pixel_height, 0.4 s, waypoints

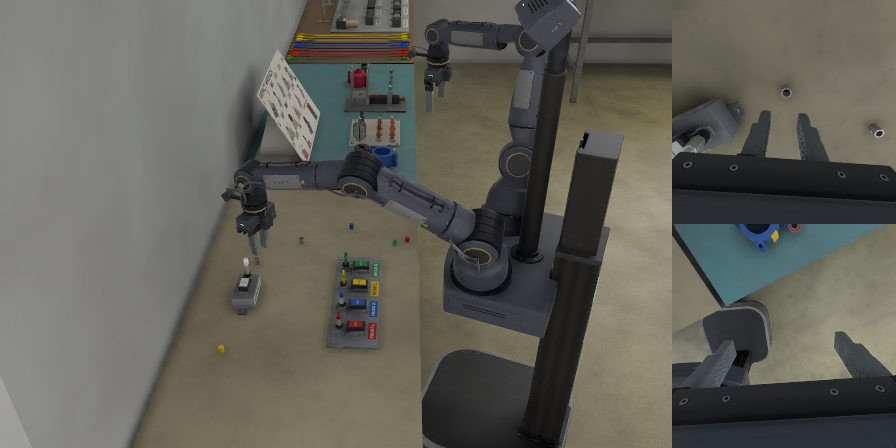R 290 931 2036, 0 100 0, 43 0 90, 110. L -241 1110 1514, 1 100 0, 56 0 83, 29. Base. Camera 1177, -2 57 82, 100 3 0

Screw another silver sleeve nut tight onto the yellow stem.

R434100246 L254246056500469501500 B500500500
